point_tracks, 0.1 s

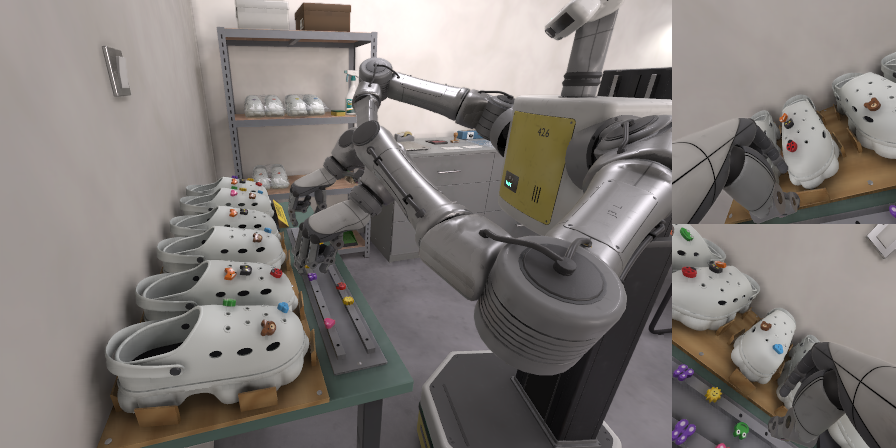R -84 -6 876, -15 88 45, -96 -3 -27, 16, tips 15 28 135, 16 73 136, 7 47 80, -11 43 71. L -44 82 637, -23 87 43, 85 -4 52, 16, tips 15 -28 135, 16 -73 136, 7 -47 80, -11 -44 72. Camera 430, -1 -92 -39
0: (308.5, 177.6, 0.822)
1: (309.9, 220.8, 0.880)
2: (296.4, 220.4, 0.871)
3: (0.015, 0.028, 0.135)
4: (0.016, 0.073, 0.136)
5: (0.007, 0.047, 0.080)
6: (-0.011, 0.043, 0.071)
10: (325.6, 210.0, 0.585)
11: (320.3, 264.8, 0.646)
12: (303.8, 266.8, 0.628)
13: (0.015, -0.028, 0.135)
14: (0.016, -0.073, 0.136)
15: (0.007, -0.047, 0.080)
16: (-0.011, -0.044, 0.072)

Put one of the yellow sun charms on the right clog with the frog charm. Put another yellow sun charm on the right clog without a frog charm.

0: (312.5, 180.4, 0.853)
1: (316.8, 222.6, 0.908)
2: (303.6, 223.1, 0.899)
3: (0.015, 0.027, 0.135)
6: (-0.011, 0.044, 0.071)
10: (333.1, 213.0, 0.602)
11: (331.4, 267.3, 0.661)
12: (316.7, 271.2, 0.640)
